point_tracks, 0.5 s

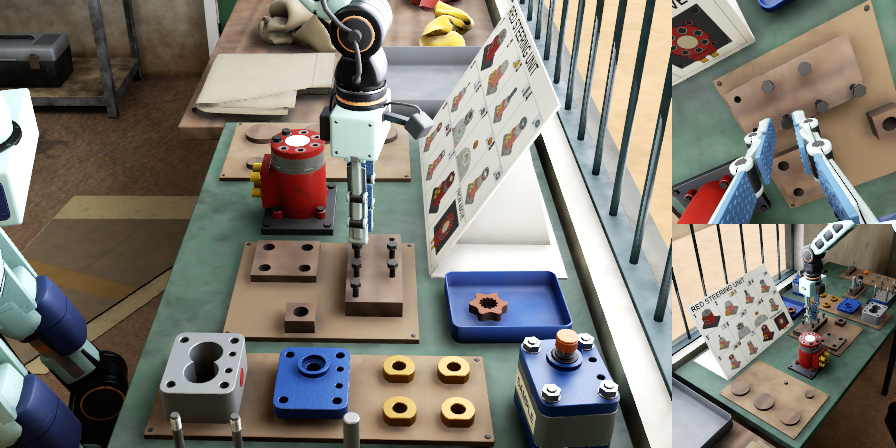R 34 -1 1162, 1 84 54, -23 53 -81, 22. Base. Camera 1527, -2 -85 -53
0: (360.1, 143.7, 1.096)
1: (363.2, 213.8, 1.179)
2: (356.7, 230.3, 1.144)
base: (0.000, 0.000, 0.000)

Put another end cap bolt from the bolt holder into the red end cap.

0: (361.1, 160.1, 1.106)
1: (364.5, 228.6, 1.189)
2: (357.8, 245.3, 1.154)
